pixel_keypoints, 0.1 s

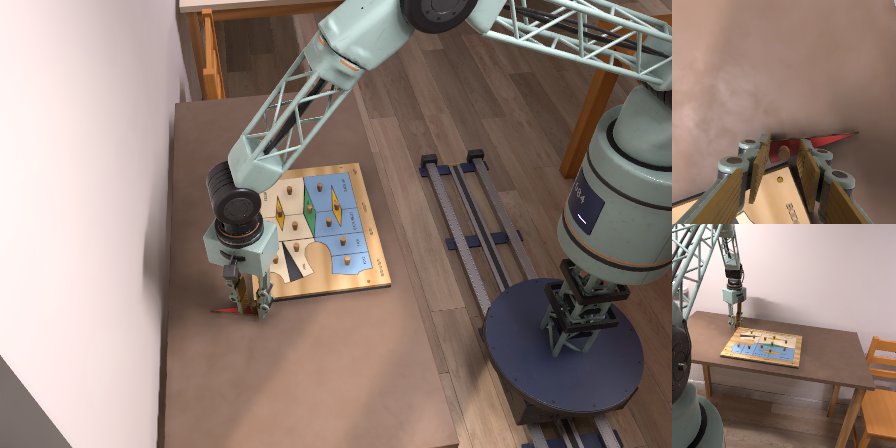R -180 173 1321, 0 67 74, -94 -25 23, 36. Camera 1123, 0 -68 -74

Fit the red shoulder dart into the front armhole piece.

R411566501426621501407613500
